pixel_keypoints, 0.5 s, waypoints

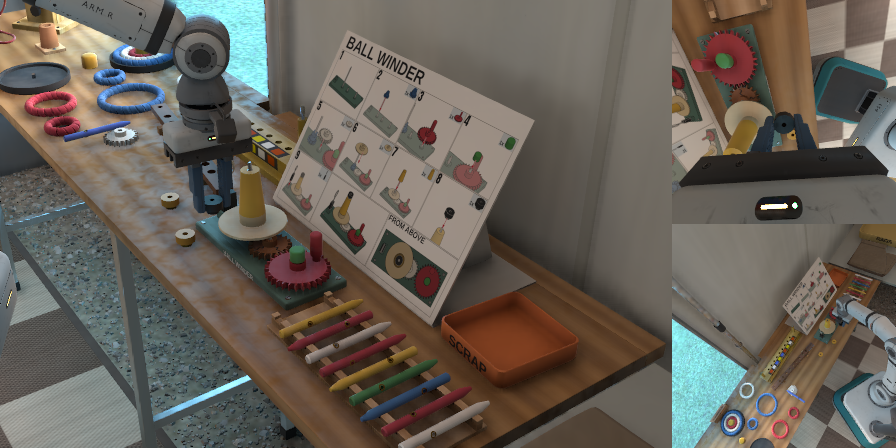R -174 -34 1280, -1 86 52, -88 24 -42, 27. Base. Camera 745, 0 -86 -51

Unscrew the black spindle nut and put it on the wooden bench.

R362423519382537507354531529 B500500500
